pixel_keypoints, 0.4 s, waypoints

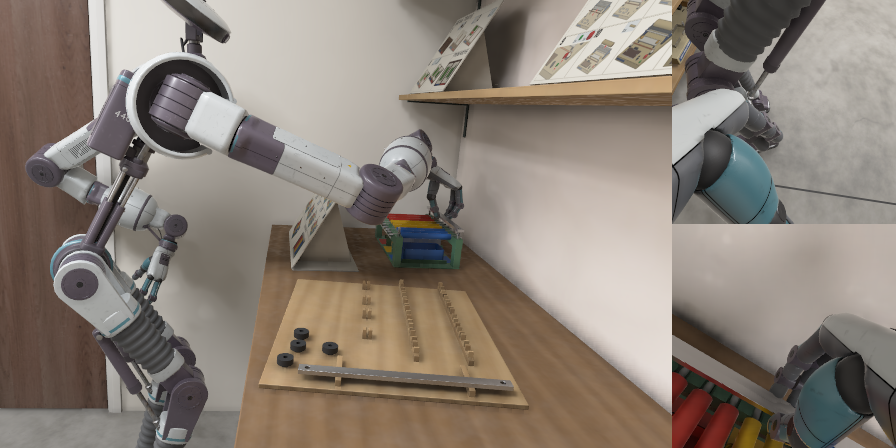R 353 -32 1678, -5 97 23, 100 3 9, 14, tips 22 40 153, 34 74 155, 9 75 154. L -684 228 1752, -66 71 24, -37 -60 71, 119, tips 21 14 152, 30 -130 154, 6 -130 154. Base. Camera 1280, 6 -97 -23

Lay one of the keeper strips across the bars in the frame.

R607437502602491502607491502t503527490i498485495m499488495 L323561500i500500500m500500500 B500500500
